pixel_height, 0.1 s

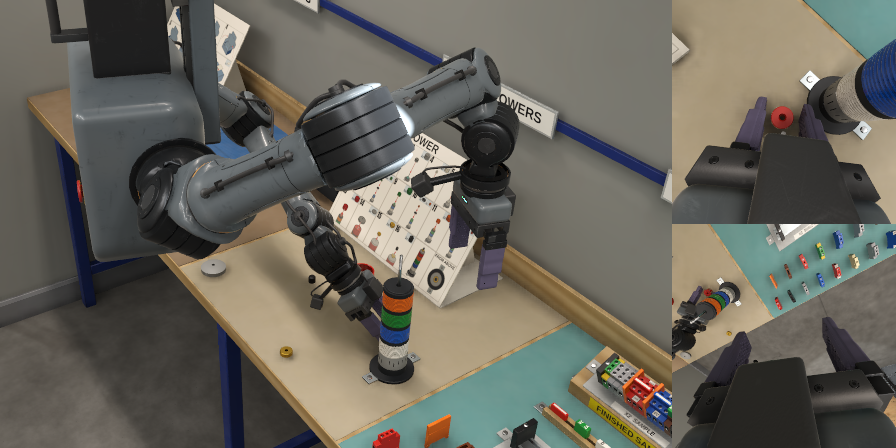R 222 732 1017, 0 100 0, 27 0 -96, 94. L 140 1133 1323, 63 74 -24, -35 0 -94, 44. Base. Camera 1160, 2 55 83, 100 -3 0

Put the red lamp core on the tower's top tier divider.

L388330026500500500477 B500500500
